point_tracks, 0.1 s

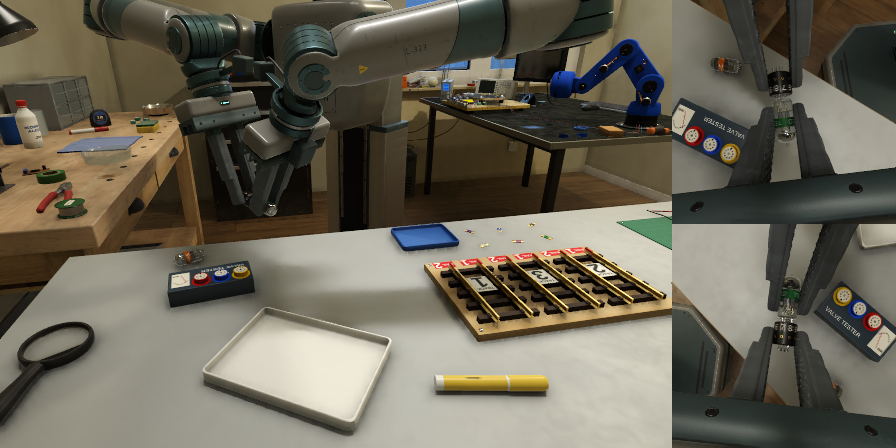R -156 -51 725, 27 94 21, -64 34 -69, 24. L -119 -35 699, -34 64 69, 63 -39 67, 21. Camera 363, -2 -92 -40
0: (222.1, 124.5, 0.700)
1: (254.4, 189.8, 0.740)
2: (234.2, 197.1, 0.710)
10: (281.8, 147.2, 0.616)
11: (272.3, 197.8, 0.713)
12: (254.0, 206.5, 0.685)

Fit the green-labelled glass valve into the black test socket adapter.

0: (224.5, 125.9, 0.698)
1: (255.6, 191.9, 0.734)
2: (239.5, 197.9, 0.709)
10: (278.6, 146.4, 0.621)
11: (266.4, 196.6, 0.715)
12: (252.0, 203.2, 0.693)
